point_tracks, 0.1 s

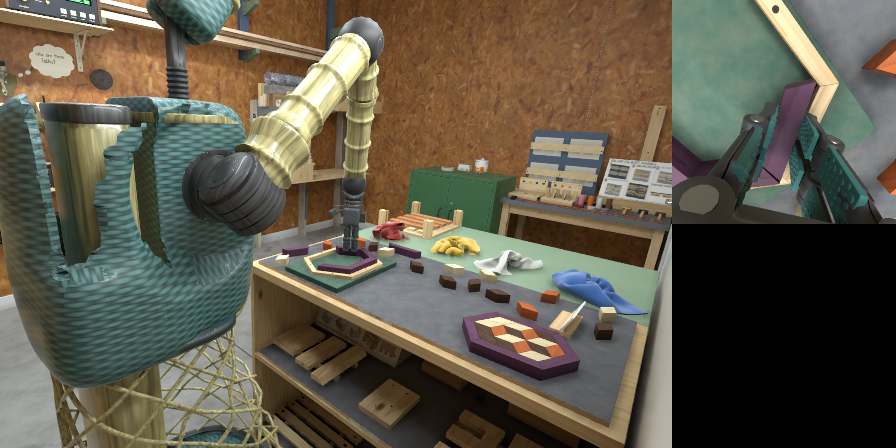R 53 79 1366, -4 96 26, 14 -25 96, 23. Base. Camera 508, 4 -96 -27
0: (351.3, 212.9, 1.335)
1: (348.9, 246.4, 1.346)
2: (350.2, 242.8, 1.387)
base: (0.000, 0.000, 0.000)

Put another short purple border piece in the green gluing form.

0: (352.3, 212.9, 1.340)
1: (349.1, 246.9, 1.344)
2: (351.8, 242.2, 1.399)
